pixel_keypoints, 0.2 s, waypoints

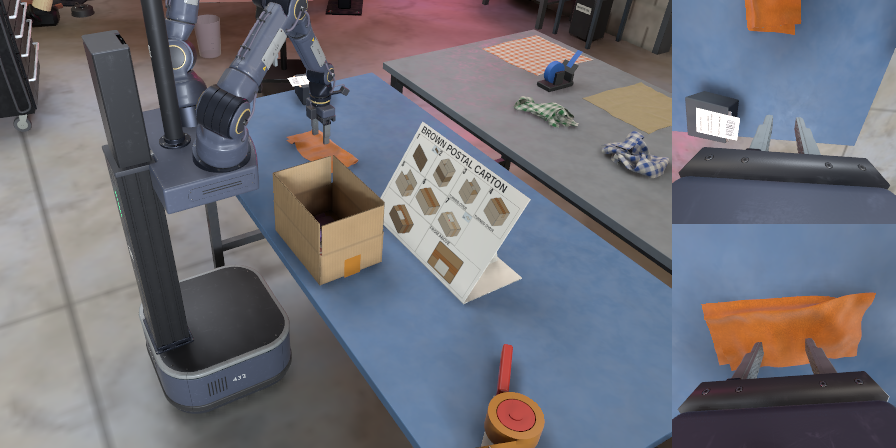R -51 -293 2058, -1 79 61, 53 52 -67, 60. L -229 -554 2141, 0 79 61, -88 29 -38, 31. Base. Camera 1083, 1 -79 -61

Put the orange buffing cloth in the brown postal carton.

R485323503478364504491381501 L431209500 B500500500
